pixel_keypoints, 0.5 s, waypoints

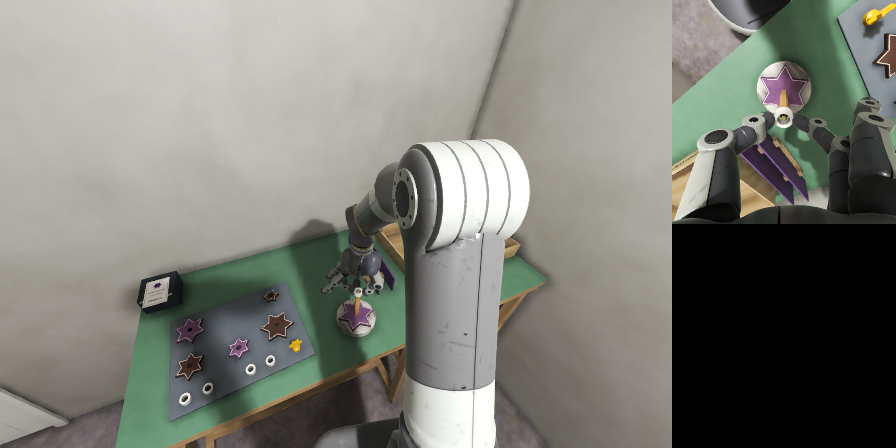R 71 204 829, 0 78 63, -97 -15 19, 23, tips 0 -24 175, 30 103 173, 0 22 177, -30 103 173. Base. Camera 854, 0 -78 -63

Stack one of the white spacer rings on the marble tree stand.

R523572539525609537517607534t500504499i500505496m500494498r500505496 B500500500
